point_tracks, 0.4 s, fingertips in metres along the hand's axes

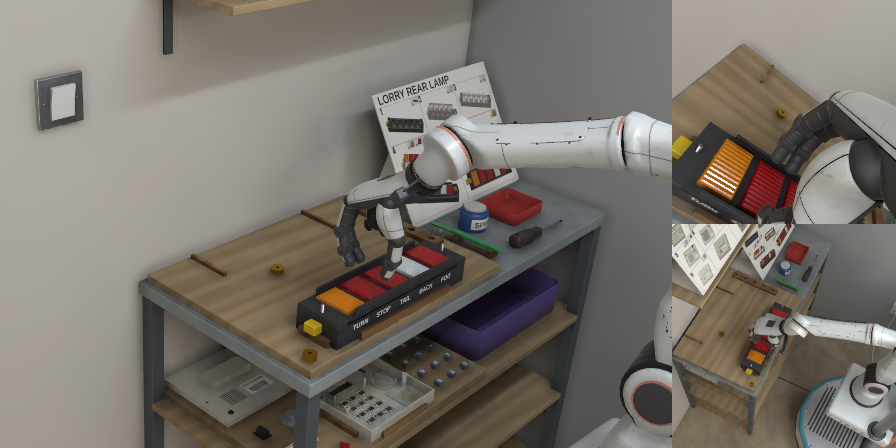R 58 66 1751, -6 88 47, -73 -36 58, 51, tips 21 28 177, 34 101 178, 9 99 178, -14 57 94, -30 56 85. Camera 969, 7 -89 -45
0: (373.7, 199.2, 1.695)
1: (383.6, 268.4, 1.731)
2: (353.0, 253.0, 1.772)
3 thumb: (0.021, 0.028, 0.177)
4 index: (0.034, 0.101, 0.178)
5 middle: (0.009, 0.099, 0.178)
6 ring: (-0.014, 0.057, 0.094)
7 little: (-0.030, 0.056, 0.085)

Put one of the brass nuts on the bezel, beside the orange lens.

0: (352.4, 217.8, 1.651)
1: (357.1, 286.0, 1.692)
2: (336.5, 275.4, 1.719)
3 thumb: (0.022, 0.044, 0.174)
4 index: (0.033, 0.087, 0.176)
5 middle: (0.009, 0.087, 0.175)
6 ring: (-0.014, 0.057, 0.091)
7 little: (-0.030, 0.056, 0.083)
